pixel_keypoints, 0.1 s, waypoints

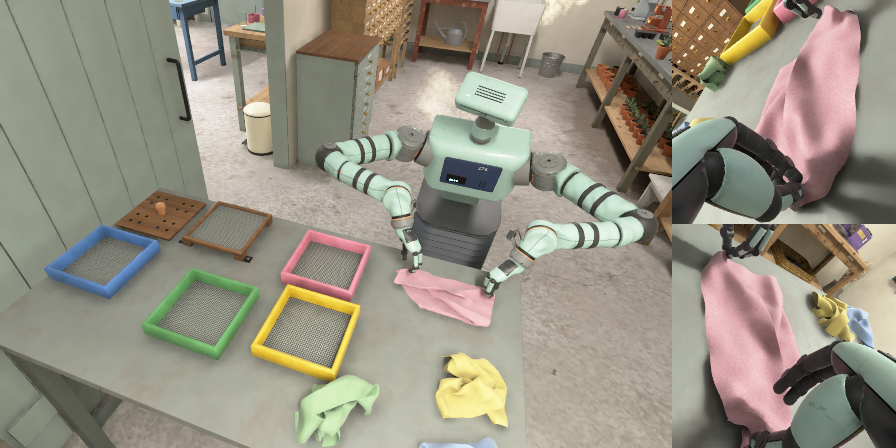R 215 115 1151, -4 78 63, 39 59 -71, 36, tips 13 15 104, 18 64 105, 3 63 105. L 438 190 1108, -4 77 64, 87 -28 40, 0, tips 13 -37 102, 18 -47 105, 3 -45 104. Base. Camera 858, 4 -77 -63

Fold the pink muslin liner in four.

R579502494568541492576557497t500500500i500500499m500500500 L666554500t502494497i500507497m500500500 B500501500
